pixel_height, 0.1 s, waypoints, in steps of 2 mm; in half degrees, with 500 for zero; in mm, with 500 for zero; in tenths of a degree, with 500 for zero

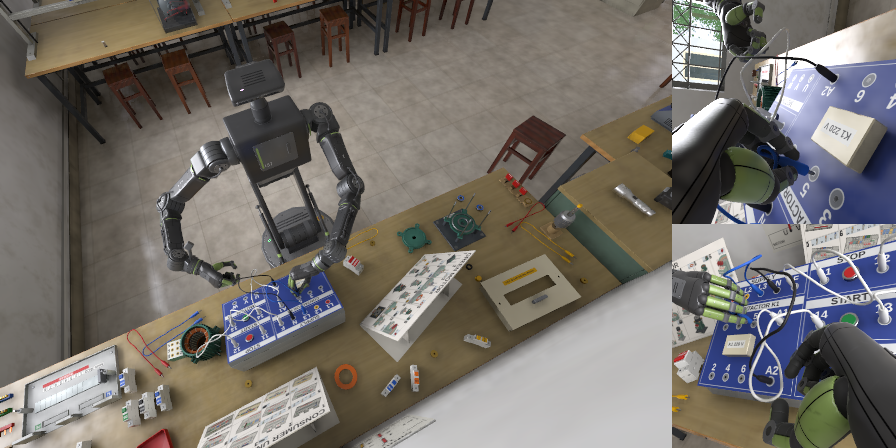R -417 1081 441, 78 50 38, 46 -4 -89, 12, tips 17 28 106, 17 66 107, 6 43 74, -10 40 66, -21 39 60. L -185 1090 364, -20 77 -60, 98 13 -16, 0, tips 14 -43 124, 23 -60 127, 4 -50 124, -13 -48 122, -28 -50 109. Base. Camera 2018, -4 86 51, 100 4 0

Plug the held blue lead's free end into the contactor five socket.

R238270468500500500501t500499500i500501500m500500500r500501500l500500500 L298289464499499497500t503484493i498516495m501503499r500501500l500500500 B501500500
